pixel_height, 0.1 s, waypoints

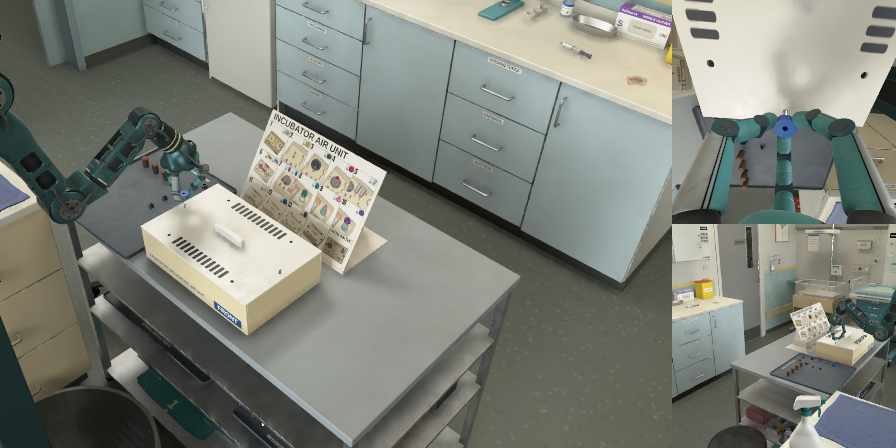R -354 1148 1466, 0 100 0, -93 1 -38, 21, tips 0 -18 152, 17 10 152, -16 9 152. Base. Camera 1308, 3 65 76, 100 -4 0

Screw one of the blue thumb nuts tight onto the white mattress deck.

R184199136500500503486t500520489i475486484m525485483 B500500500
